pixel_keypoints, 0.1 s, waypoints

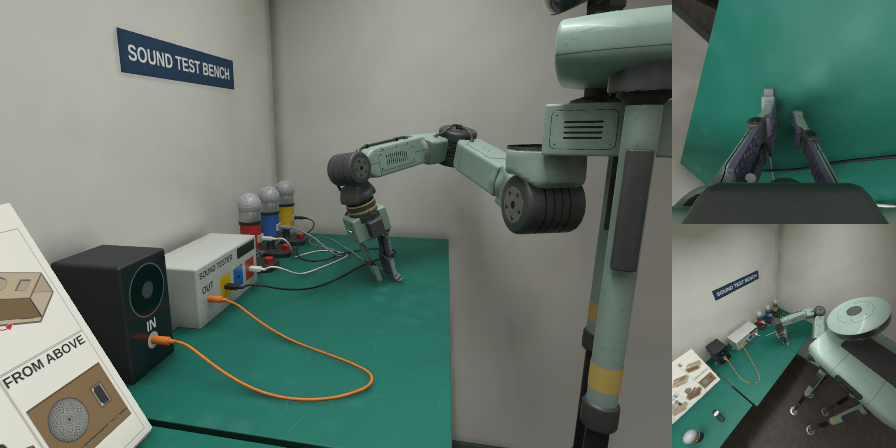R 105 104 1008, 32 89 34, -86 42 -30, 20. Base. Camera 1145, -1 -98 -22

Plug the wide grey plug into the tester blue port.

R536498504561560506546573506 B500500500
